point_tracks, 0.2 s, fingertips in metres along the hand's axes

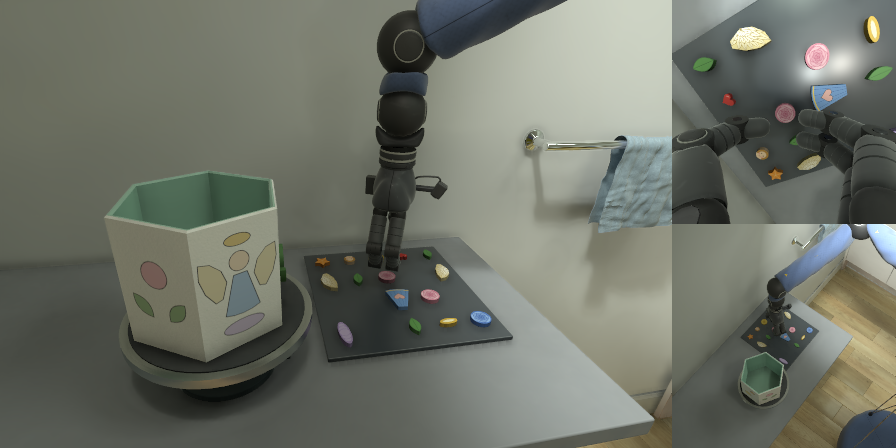R 98 63 722, -2 91 42, -30 40 -87, 32, tips 0 -28 159, 15 26 160, -15 26 161. Camera 408, 2 -91 -42
0: (393.3, 196.4, 0.671)
1: (390.4, 250.5, 0.744)
2: (385.3, 263.7, 0.699)
3 thumb: (0.000, -0.028, 0.159)
4 index: (0.015, 0.026, 0.160)
5 middle: (-0.015, 0.026, 0.161)

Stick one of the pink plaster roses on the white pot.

0: (392.5, 204.2, 0.677)
1: (389.9, 257.5, 0.749)
2: (384.9, 271.0, 0.704)
3 thumb: (0.000, -0.029, 0.159)
5 middle: (-0.015, 0.027, 0.161)
